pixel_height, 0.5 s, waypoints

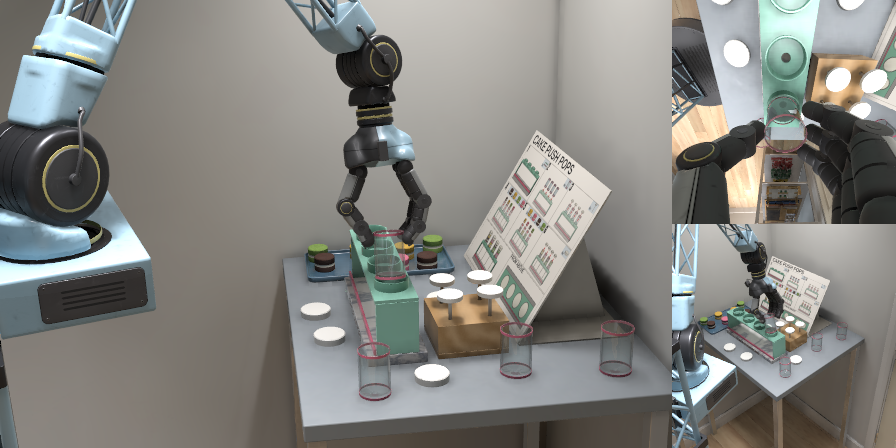R 61 551 1532, 7 97 -21, 99 -5 11, 45, tips 0 -34 176, 30 29 178, 0 34 179, -30 29 178. Base. Camera 761, -1 33 94, 100 4 0

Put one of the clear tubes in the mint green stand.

R386237200510500502485t500503500m500495499 B500500500
